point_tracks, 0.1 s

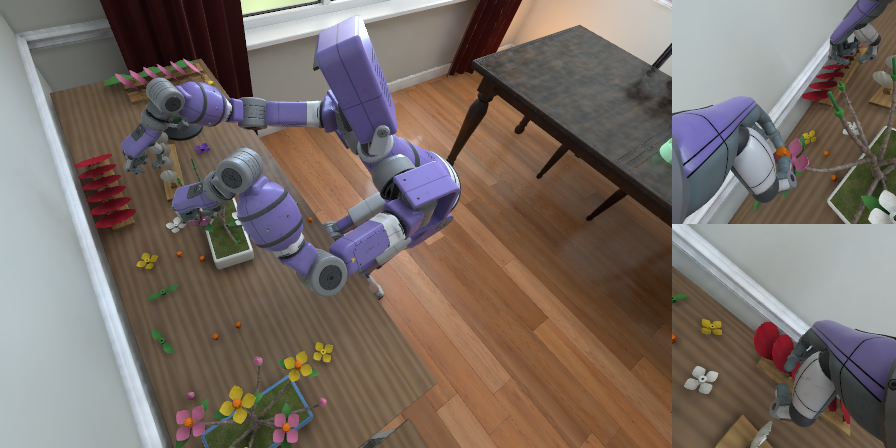R -528 -151 960, -15 58 80, -75 46 -47, 9, tips 17 30 106, 17 65 108, 6 43 74, -10 40 66. L -322 -15 796, -19 55 81, 98 7 19, 3, tips 18 -34 106, 18 -59 107, 7 -44 67, -10 -41 60. Base. Camera 923, 11 -55 -83
0: (134.3, 136.2, 0.864)
1: (153.3, 167.5, 0.967)
2: (142.9, 171.6, 0.953)
3: (0.017, 0.030, 0.106)
4: (0.017, 0.065, 0.108)
5: (0.006, 0.043, 0.074)
6: (-0.010, 0.040, 0.066)
10: (189.4, 183.5, 0.698)
11: (202.7, 216.9, 0.798)
12: (192.2, 216.2, 0.793)
13: (0.018, -0.034, 0.106)
14: (0.018, -0.059, 0.107)
15: (0.007, -0.044, 0.067)
16: (-0.010, -0.041, 0.060)
base: (0.000, 0.000, 0.000)

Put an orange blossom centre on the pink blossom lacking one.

0: (134.3, 136.3, 0.864)
1: (153.3, 167.6, 0.967)
2: (142.9, 171.6, 0.954)
4: (0.017, 0.064, 0.108)
6: (-0.010, 0.040, 0.065)
10: (189.2, 184.6, 0.700)
11: (202.0, 217.7, 0.800)
12: (192.7, 217.1, 0.796)
13: (0.018, -0.036, 0.105)
14: (0.018, -0.057, 0.106)
15: (0.007, -0.044, 0.068)
